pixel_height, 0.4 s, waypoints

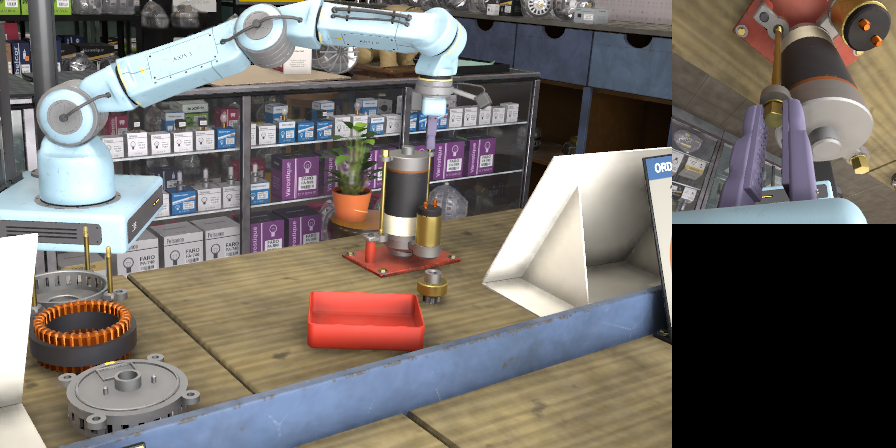R 187 300 1528, -1 100 -1, -4 -1 -100, 12. Base. Camera 527, 1 29 96, 100 -3 0

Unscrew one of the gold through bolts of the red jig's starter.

R431141227500442500488 B500500500
